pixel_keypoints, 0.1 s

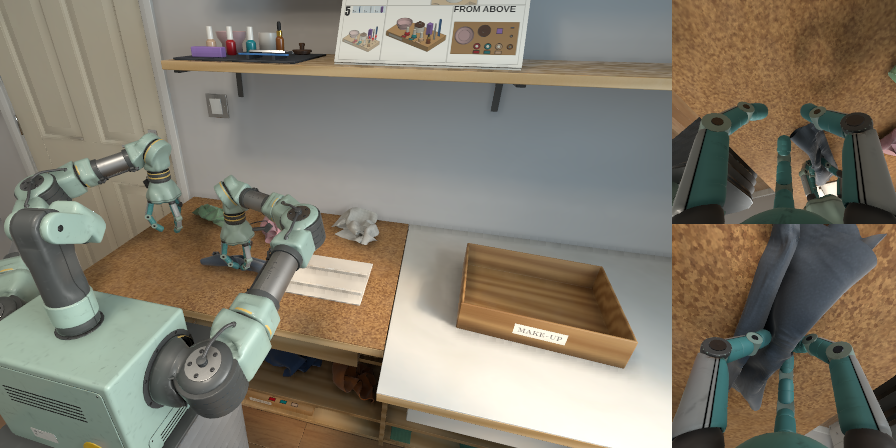R -286 122 1122, 0 88 47, -28 45 -85, 19, tips 0 -25 146, 10 9 143, -10 9 143. L -505 4 1137, 0 88 48, 17 -47 87, 44, tips 0 30 146, 26 -15 147, -26 -15 147. Base. Camera 666, 1 -88 -47

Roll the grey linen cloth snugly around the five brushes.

R401504496406552489403558503t500511497i495494497m505494497 L327447500342492503329509496t500500501i500500500m500500500 B500500500
